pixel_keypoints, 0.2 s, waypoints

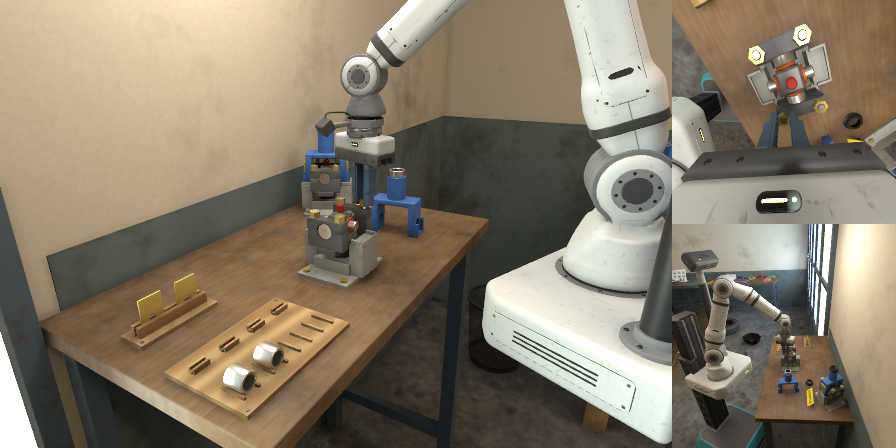R 53 -48 885, 1 94 35, -66 -25 70, 16. Base. Camera 407, -2 -93 -36

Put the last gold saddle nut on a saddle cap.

R527367502528464506525459498 B500500500
